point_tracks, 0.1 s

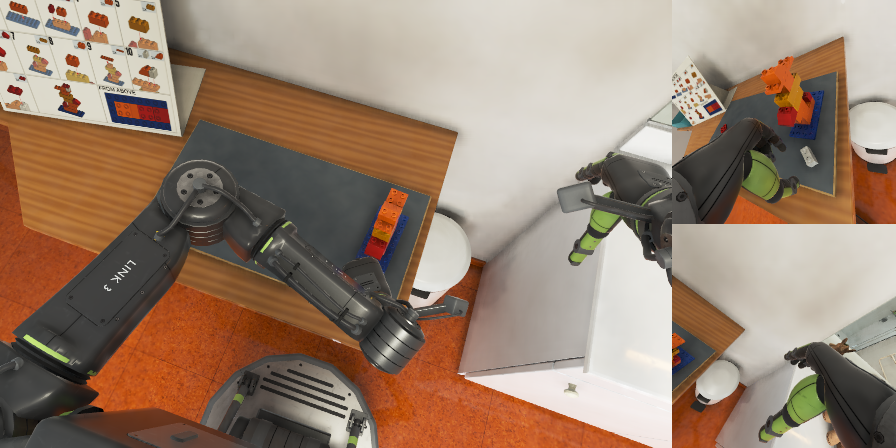R 312 -12 540, 0 36 93, 32 -88 34, 96, tips 15 -12 123, 21 106 124, 4 106 125, -13 107 122, -28 104 102. L 56 118 751, 1 36 93, 28 89 -35, 26, tips 15 -18 124, 15 -75 125, 7 -43 74, -10 -40 66, -21 -39 60. Base. Camera 1563, 0 -36 -93
0: (646.4, 167.2, 0.428)
1: (576.3, 255.0, 0.520)
2: (587.1, 174.5, 0.559)
3: (0.015, -0.012, 0.123)
4: (0.021, 0.106, 0.124)
5: (0.004, 0.106, 0.125)
6: (-0.013, 0.107, 0.122)
7: (-0.028, 0.104, 0.102)
10: (371.4, 272.4, 0.639)
11: (370.8, 302.4, 0.742)
12: (362.7, 277.7, 0.759)
13: (0.015, -0.018, 0.124)
14: (0.015, -0.075, 0.125)
15: (0.007, -0.043, 0.074)
16: (-0.010, -0.040, 0.066)
17: (-0.021, -0.039, 0.060)
base: (0.000, 0.000, 0.000)

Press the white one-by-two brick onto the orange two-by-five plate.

0: (646.1, 167.0, 0.428)
1: (576.1, 254.9, 0.520)
2: (586.9, 174.4, 0.560)
10: (370.7, 273.4, 0.641)
11: (370.5, 302.0, 0.746)
12: (362.4, 277.0, 0.761)
13: (0.015, -0.019, 0.124)
15: (0.007, -0.043, 0.073)
16: (-0.010, -0.039, 0.065)
